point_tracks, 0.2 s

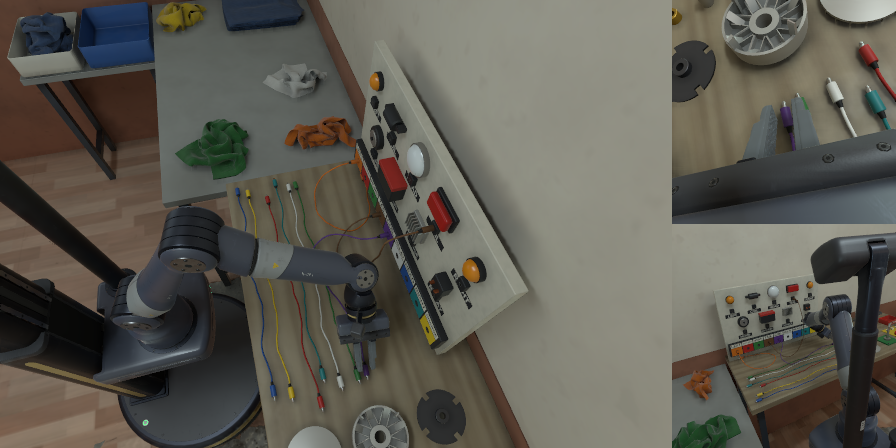R 68 318 837, 9 96 26, -98 13 -12, 19. Base. Camera 925, 4 -52 -86
0: (360.8, 315.4, 0.806)
1: (373.0, 361.2, 0.839)
2: (356.4, 364.1, 0.834)
base: (0.000, 0.000, 0.000)

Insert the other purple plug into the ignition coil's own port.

0: (362.1, 318.2, 0.823)
1: (373.8, 363.0, 0.856)
2: (358.1, 365.8, 0.851)
